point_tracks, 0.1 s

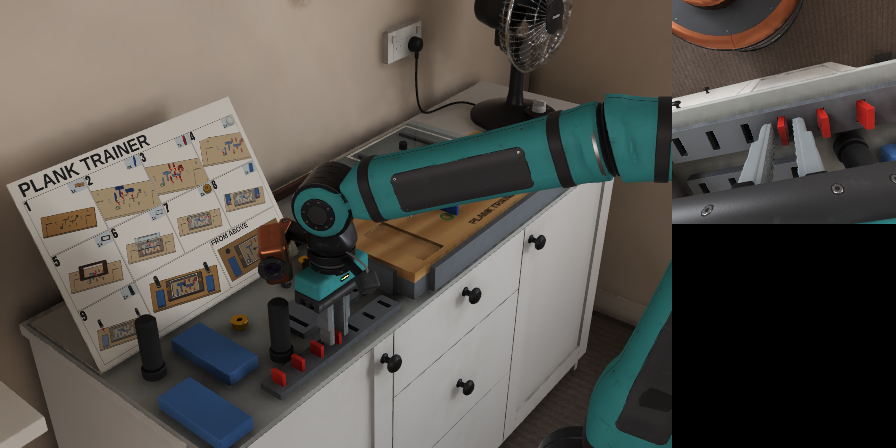R -2 160 1217, 3 86 50, -65 40 -64, 20. Camera 792, -3 -86 -50
0: (330.6, 262.6, 1.157)
1: (342.1, 323.5, 1.230)
2: (324.6, 336.5, 1.204)

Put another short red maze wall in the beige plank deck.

0: (331.0, 262.8, 1.156)
1: (337.7, 326.7, 1.223)
2: (329.0, 333.2, 1.211)
